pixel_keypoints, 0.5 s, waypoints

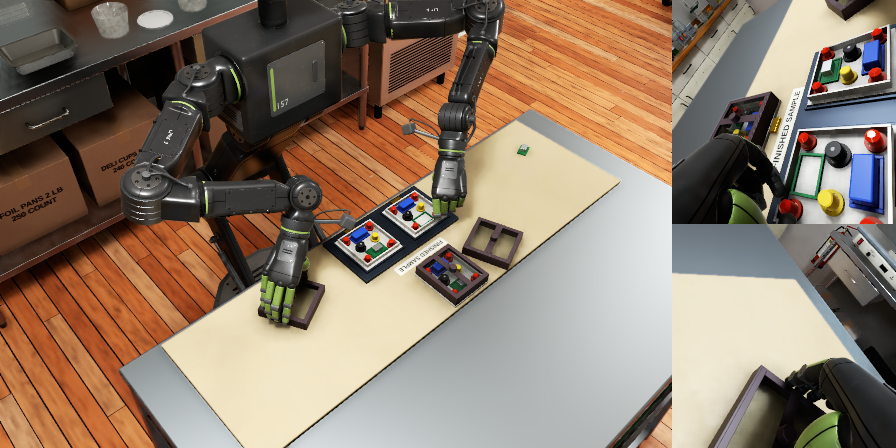R -87 150 1367, 0 69 72, -34 68 -65, 96, tips 15 -13 123, 21 106 124, 4 106 125, -13 106 122, -28 100 105. L 236 -26 1540, 1 71 70, 16 -69 70, 8, tips 17 -30 107, 18 -60 108, 7 -45 64, -10 -42 57, -21 -41 52. Base. Camera 1122, 0 -70 -72

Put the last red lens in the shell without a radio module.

R455550500467578499448637502t499508502i500497501m500497501r500498500l500501500 L606421495601474495601484498t500496499i501505500m499501510r500502509l500502508 B499500500
